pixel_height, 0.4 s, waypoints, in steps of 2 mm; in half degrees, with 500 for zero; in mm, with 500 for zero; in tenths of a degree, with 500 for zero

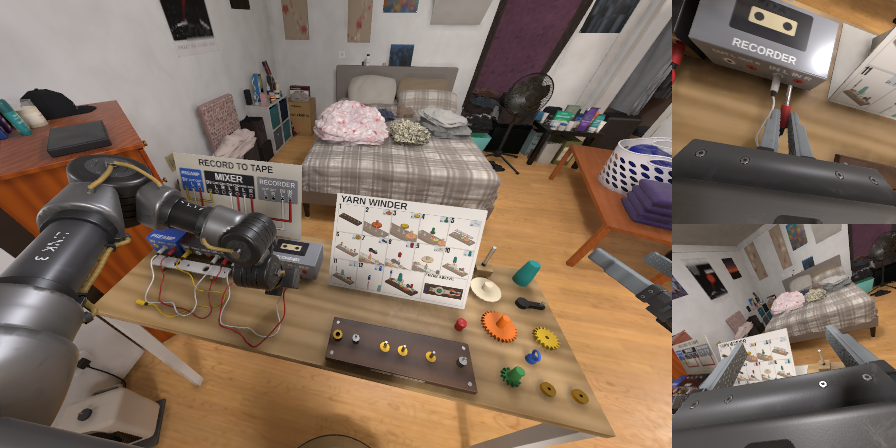R 472 290 243, -11 7 99, 98 18 10, 110. L -137 564 396, 11 86 49, 99 -3 -17, 13. Base. Camera 1438, 0 66 75, 100 0 0

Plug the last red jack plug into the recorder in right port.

R629258574500500500500 L297285415500505500488 B500500500
